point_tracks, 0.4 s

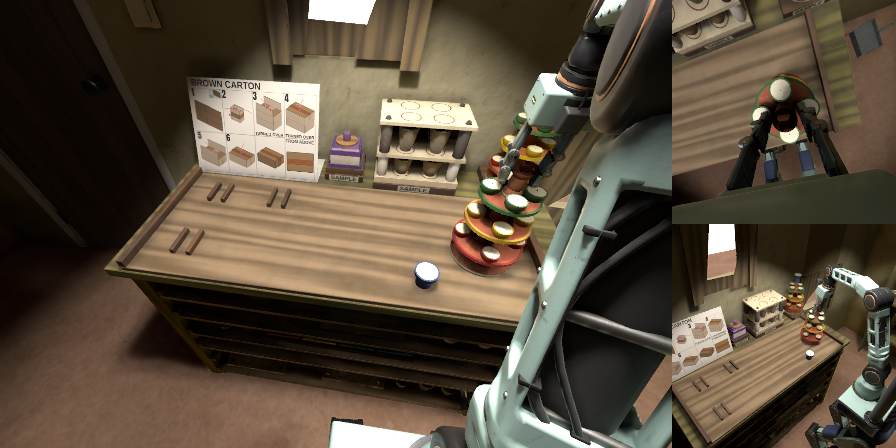R 367 -99 580, 4 60 80, 98 14 -15, 48. Base. Head 8 45. Camera 606, 0 -71 -71
0: (554.2, 119.5, 0.484)
1: (502.0, 171.0, 0.585)
2: (538.6, 175.0, 0.575)
base: (0.000, 0.000, 0.000)
head: (0.136, 0.786)

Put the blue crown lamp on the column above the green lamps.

0: (561.5, 106.1, 0.469)
1: (506.6, 161.4, 0.570)
2: (544.3, 165.3, 0.559)
head: (0.137, 0.788)
